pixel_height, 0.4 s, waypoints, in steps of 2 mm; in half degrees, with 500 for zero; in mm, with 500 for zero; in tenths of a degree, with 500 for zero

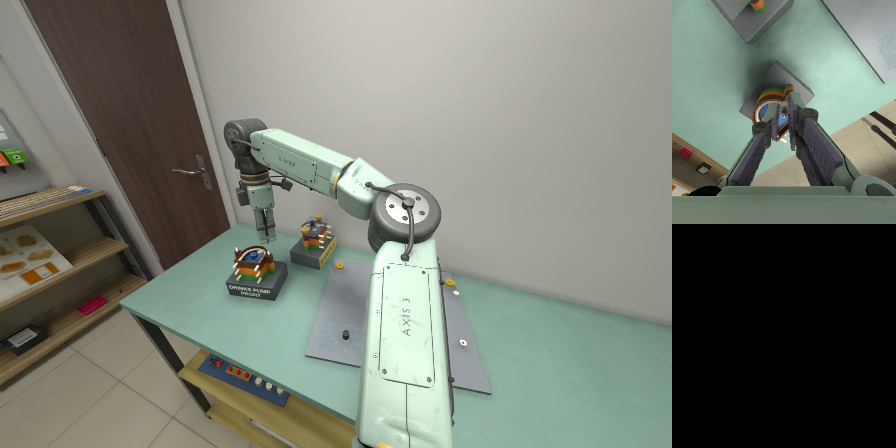R -186 332 497, 0 100 0, 49 0 -87, 11. Base. Camera 1315, 0 52 86, 100 0 0

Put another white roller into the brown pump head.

R248238480501499500497
